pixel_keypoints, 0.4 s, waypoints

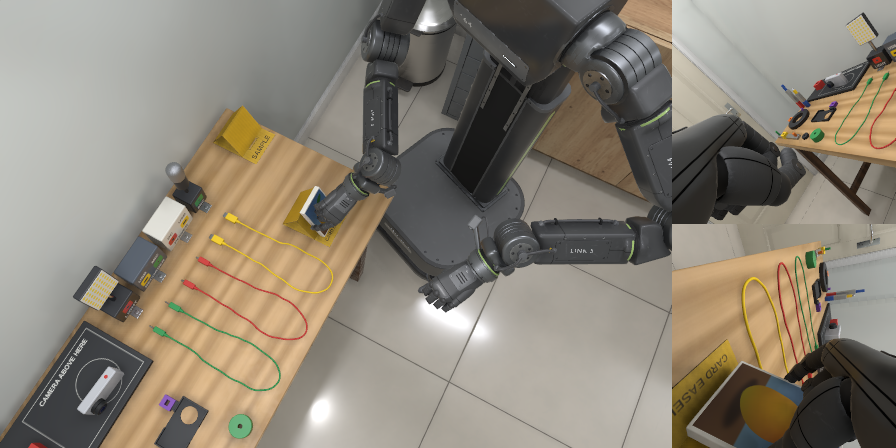R -32 -25 1365, -53 5 84, -44 84 -32, 49, tips 13 -4 105, 12 79 106, 5 37 53, -8 34 48, -18 34 43. L 180 142 1129, -32 49 81, 80 -33 51, 0, tips 29 -54 86, 17 -35 53, 4 -34 54, -8 -31 50, -19 -31 46. Base. Camera 1345, 0 -34 -94

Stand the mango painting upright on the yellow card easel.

R512478505488468503478497506t500515502i501485501m500500500r500500500l500500500 L621568500t500500500i500500500m500500500r500500501l500500500 B500500500
